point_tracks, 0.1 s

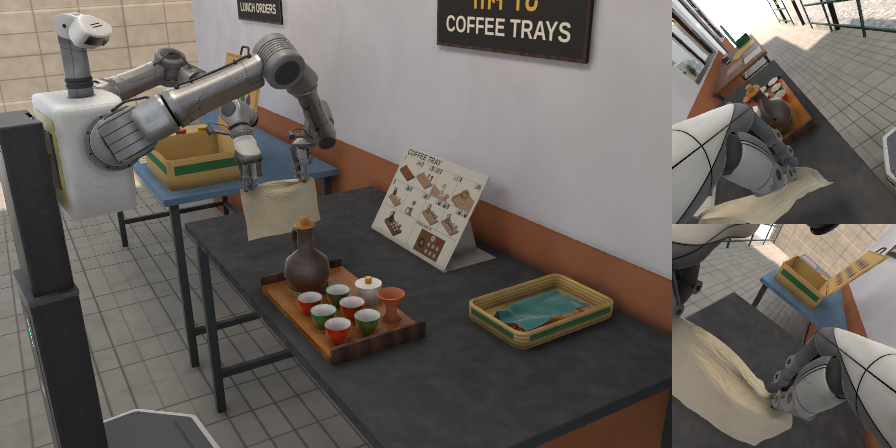R -105 -147 2048, 5 93 36, -46 -30 84, 0, tips 17 41 135, 26 55 136, 10 56 136, -11 46 60. L -262 -113 1977, 5 93 35, -45 -29 84, 0, tips 18 -45 134, 25 -57 136, 6 -55 134, -11 -46 60. Base. Camera 828, -4 -93 -36
0: (298.2, 137.3, 2.004)
1: (302.2, 176.0, 2.040)
2: (299.5, 174.4, 2.056)
3: (0.017, 0.041, 0.135)
4: (0.026, 0.055, 0.136)
5: (0.010, 0.056, 0.136)
6: (-0.011, 0.046, 0.060)
10: (243.3, 145.8, 1.935)
11: (246.0, 184.2, 1.986)
12: (248.3, 185.9, 1.969)
13: (0.018, -0.045, 0.134)
14: (0.025, -0.057, 0.136)
15: (0.006, -0.055, 0.134)
16: (-0.011, -0.046, 0.060)
base: (0.000, 0.000, 0.000)

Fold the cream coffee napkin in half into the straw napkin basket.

0: (302.4, 125.9, 2.002)
1: (306.2, 164.9, 2.038)
2: (303.4, 163.4, 2.054)
3: (0.020, 0.065, 0.126)
4: (0.022, 0.043, 0.131)
5: (0.006, 0.044, 0.130)
6: (-0.011, 0.045, 0.061)
10: (247.7, 134.4, 1.931)
11: (250.0, 173.2, 1.982)
12: (252.4, 174.8, 1.966)
13: (0.019, -0.062, 0.126)
14: (0.023, -0.046, 0.131)
15: (0.006, -0.048, 0.130)
